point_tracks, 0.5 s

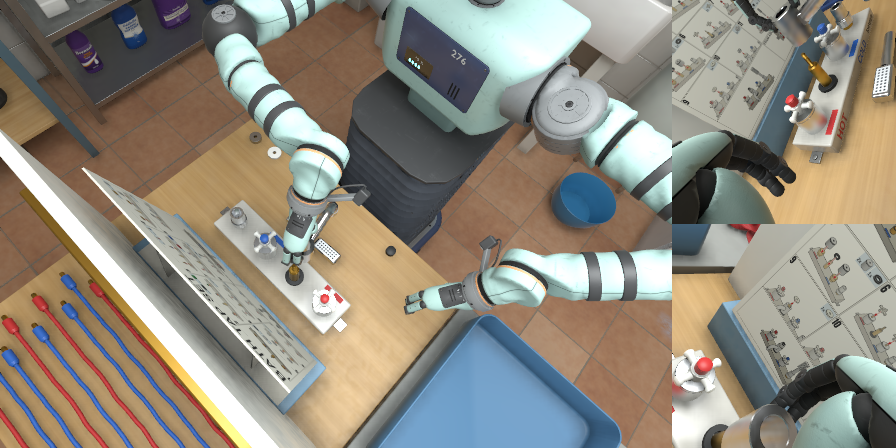R -62 41 719, -1 26 97, -48 85 -24, 32, tips 13 16 104, 20 61 105, 5 60 105. L 173 153 744, -8 38 92, 97 -16 16, 45, tips 12 -11 104, 20 -68 105, 5 -68 105. Base. Camera 881, 9 -38 -92
0: (296.3, 229.2, 0.603)
1: (308.7, 233.1, 0.725)
2: (294.7, 257.3, 0.713)
3: (0.013, 0.016, 0.104)
4: (0.020, 0.061, 0.105)
5: (0.005, 0.060, 0.105)
10: (446.7, 288.6, 0.633)
11: (440.5, 299.3, 0.749)
12: (408.8, 305.8, 0.739)
13: (0.012, -0.011, 0.104)
14: (0.020, -0.068, 0.105)
15: (0.005, -0.068, 0.105)
base: (0.000, 0.000, 0.000)

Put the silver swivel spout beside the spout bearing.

0: (283.8, 246.2, 0.637)
1: (299.0, 252.9, 0.756)
2: (285.7, 267.2, 0.748)
3: (0.015, 0.043, 0.096)
4: (0.018, 0.047, 0.102)
5: (0.005, 0.048, 0.101)
10: (446.7, 288.6, 0.633)
11: (440.6, 299.2, 0.749)
12: (408.7, 305.8, 0.739)
14: (0.021, -0.069, 0.105)
15: (0.005, -0.068, 0.106)
